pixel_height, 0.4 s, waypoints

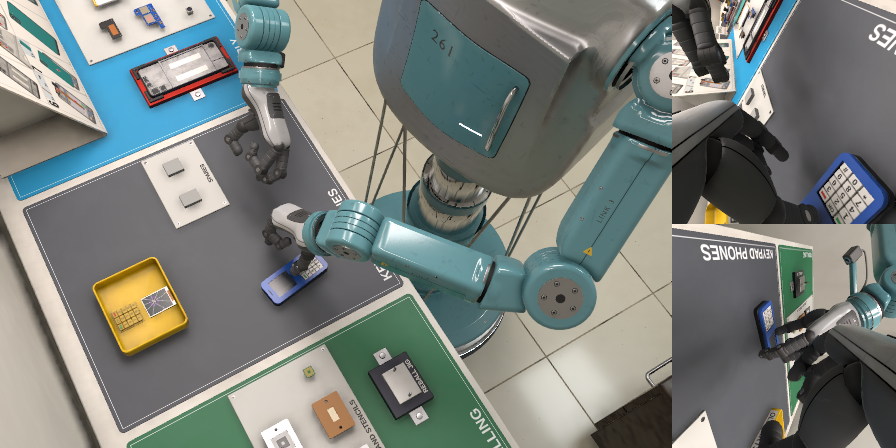R -91 1047 633, -52 74 -42, 63 0 -78, 29, tips 16 16 107, 16 77 108, 6 44 74. L -27 1109 512, -24 95 -20, 64 0 -77, 34, tips 16 -13 124, 15 -81 126, 6 -43 74. Base. Camera 1145, 5 89 46, 100 -5 0

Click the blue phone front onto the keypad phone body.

Rt500501500i500500500m500500500 L282253034t500500500i500500500m500500499 B500500500
